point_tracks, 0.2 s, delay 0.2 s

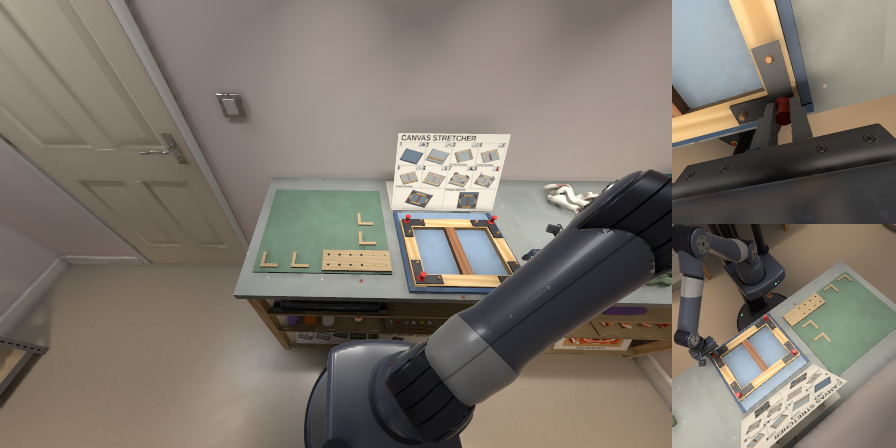R 586 162 683, 0 65 76, 100 1 -1, 17. Base. Camera 682, 0 -65 -76
0: (556.9, 255.1, 0.592)
1: (521.1, 276.1, 0.683)
2: (533.3, 276.3, 0.683)
base: (0.000, 0.000, 0.000)

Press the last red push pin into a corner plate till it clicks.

0: (553.2, 257.7, 0.601)
1: (521.1, 278.3, 0.692)
2: (527.7, 278.5, 0.692)
